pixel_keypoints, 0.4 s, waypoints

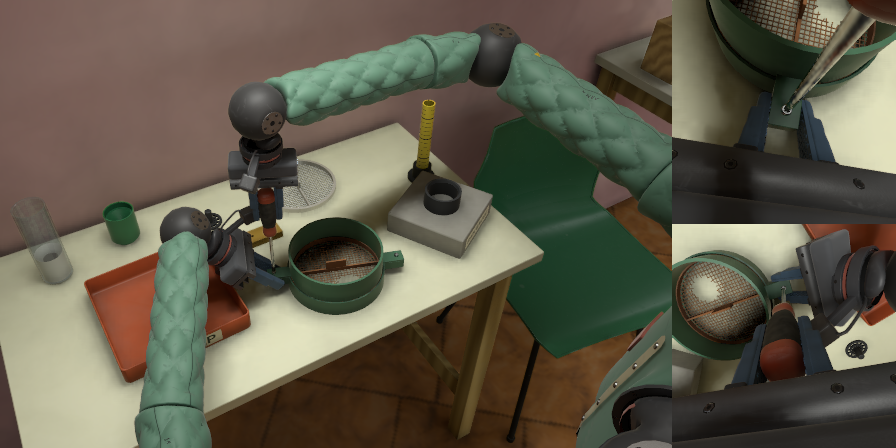R -120 -22 1110, 0 73 69, -100 6 -6, 28. L -118 102 1226, 70 42 58, 19 67 -72, 26. Camera 940, -1 -73 -68

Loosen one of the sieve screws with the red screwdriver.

R426400503435477506429486498 L390540500439582508439571492
